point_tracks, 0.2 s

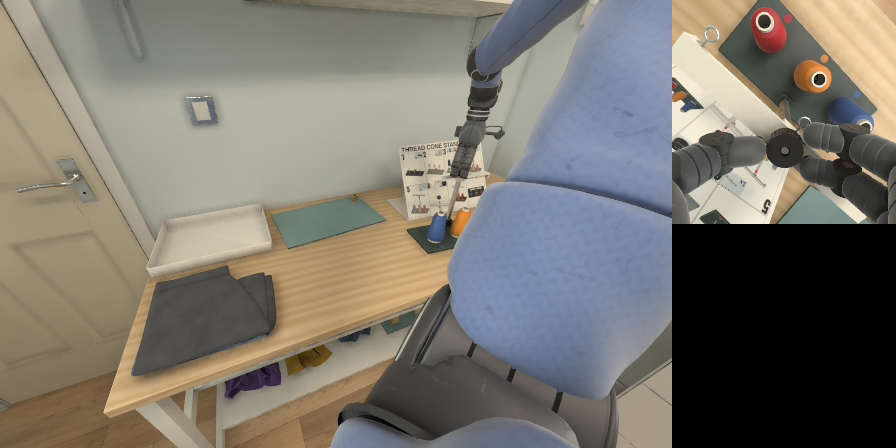R 430 -171 838, 1 83 55, -54 47 -70, 27, tips 0 -26 158, 15 24 160, -15 24 160. Base. Head -52 33. Camera 1326, 0 -83 -55
0: (469.9, 137.6, 0.772)
1: (460.7, 171.2, 0.855)
2: (458.2, 175.6, 0.822)
3: (0.000, -0.026, 0.158)
4: (0.015, 0.024, 0.160)
5: (-0.015, 0.024, 0.160)
base: (0.000, 0.000, 0.000)
head: (-0.901, 0.580)

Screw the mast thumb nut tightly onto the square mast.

0: (470.5, 137.3, 0.770)
1: (457.9, 170.4, 0.856)
2: (461.9, 175.7, 0.817)
4: (0.015, 0.025, 0.160)
head: (-0.898, 0.580)
